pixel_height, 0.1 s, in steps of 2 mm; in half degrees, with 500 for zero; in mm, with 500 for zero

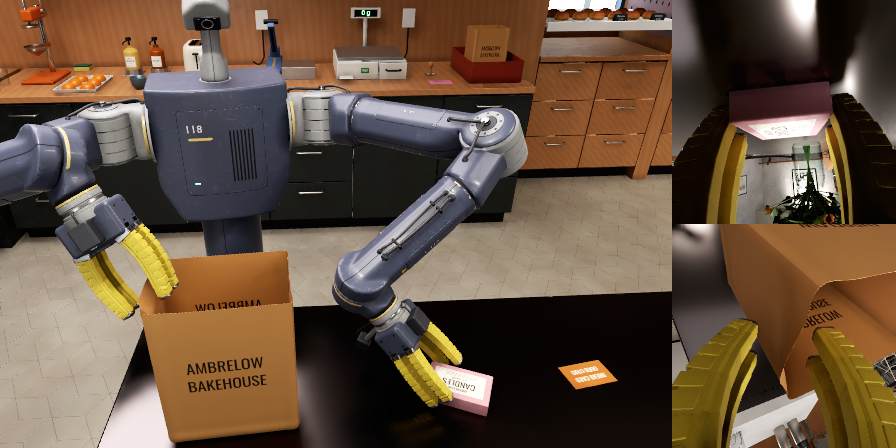R -275 476 613, 48 85 -20, 88 -47 11, 46. L 193 693 660, 65 72 -25, 36 0 93, 71. Camera 1662, 0 49 87, 100 0 0

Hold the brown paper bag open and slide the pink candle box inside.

R149298593500500500499 L445379485500500500496
